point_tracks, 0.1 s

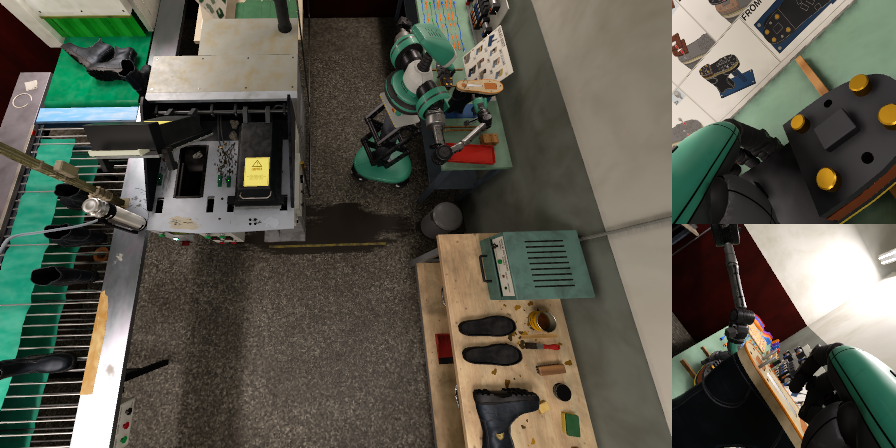R 862 -749 1660, 19 -36 91, -26 -92 -30, 34, tips 15 13 110, 15 80 111, 6 44 74, -10 40 66, -21 39 60. L 846 -1148 2050, -1 19 98, -100 4 -2, 84, tips 15 1 126, 21 -98 126, 4 -99 126, -12 -100 122, -28 -97 106. Base. Camera 2448, 1 -27 -96
0: (477.5, 103.1, 1.550)
1: (472.1, 108.7, 1.668)
2: (471.3, 99.7, 1.652)
3: (0.015, 0.013, 0.110)
4: (0.015, 0.080, 0.111)
5: (0.006, 0.044, 0.074)
6: (-0.010, 0.040, 0.066)
7: (-0.021, 0.039, 0.060)
10: (450.5, 63.5, 1.932)
11: (437.0, 75.7, 2.049)
12: (450.2, 75.4, 2.051)
13: (0.015, 0.001, 0.126)
14: (0.021, -0.098, 0.126)
15: (0.004, -0.099, 0.126)
16: (-0.012, -0.100, 0.122)
17: (-0.028, -0.097, 0.106)
base: (0.000, 0.000, 0.000)

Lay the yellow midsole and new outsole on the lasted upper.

0: (477.5, 103.1, 1.550)
1: (472.2, 108.8, 1.668)
2: (471.3, 99.7, 1.652)
4: (0.015, 0.081, 0.111)
5: (0.006, 0.043, 0.074)
10: (450.5, 63.5, 1.932)
11: (438.1, 75.7, 2.049)
12: (449.2, 75.4, 2.051)
13: (0.016, -0.030, 0.125)
14: (0.020, -0.081, 0.128)
15: (0.004, -0.091, 0.126)
16: (-0.012, -0.094, 0.122)
17: (-0.028, -0.096, 0.106)
